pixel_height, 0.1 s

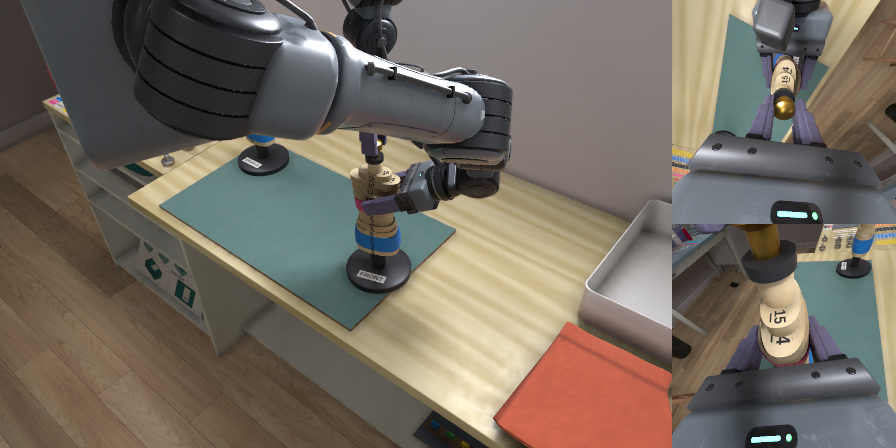R 23 733 920, -85 42 31, 35 0 94, 62. L 24 615 925, 0 100 0, -47 0 -88, 29. Base. Camera 948, -5 65 75, 100 7 0

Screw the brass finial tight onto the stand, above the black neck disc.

R375195215500500500490 L373142333500554500471 B500500500
